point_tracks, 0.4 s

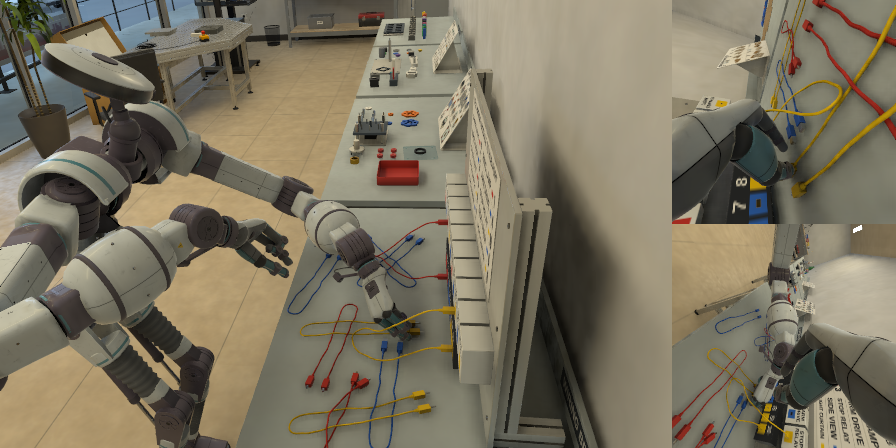R -120 93 1224, 69 64 32, 14 -56 82, 9, tips 21 37 154, 23 79 155, 9 54 92. L 182 275 1395, 69 66 30, 5 -45 89, 10, tips 20 -36 154, 24 -79 155, 9 -54 93. Base. Camera 1830, -6 -86 -50
0: (243.4, 229.9, 1.185)
1: (281.3, 267.4, 1.212)
2: (284.0, 259.6, 1.236)
3: (0.021, 0.037, 0.154)
4: (0.023, 0.079, 0.155)
5: (0.009, 0.054, 0.092)
10: (374.1, 299.8, 1.359)
11: (404.3, 324.7, 1.409)
12: (405.1, 332.0, 1.382)
13: (0.020, -0.036, 0.154)
14: (0.024, -0.079, 0.155)
15: (0.009, -0.054, 0.093)
base: (0.000, 0.000, 0.000)

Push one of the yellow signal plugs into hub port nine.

0: (243.6, 230.1, 1.185)
1: (281.6, 267.5, 1.212)
2: (284.3, 259.8, 1.235)
4: (0.024, 0.079, 0.155)
10: (377.3, 301.1, 1.351)
11: (407.2, 326.4, 1.400)
12: (408.0, 333.5, 1.375)
13: (0.023, -0.038, 0.153)
